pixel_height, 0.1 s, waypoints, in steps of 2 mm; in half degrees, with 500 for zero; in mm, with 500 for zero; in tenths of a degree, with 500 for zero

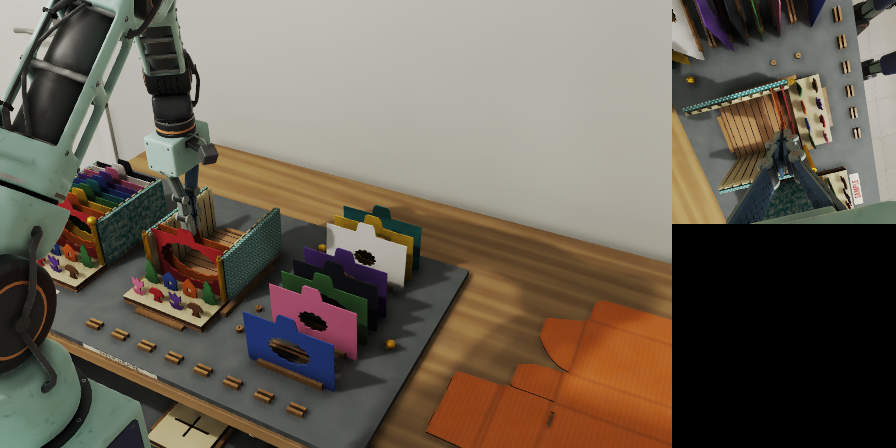R -259 670 989, 0 100 0, -47 0 -88, 1. Base. Camera 1620, 0 56 83, 100 0 0

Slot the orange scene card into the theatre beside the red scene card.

R190222474501499500499 B500500500
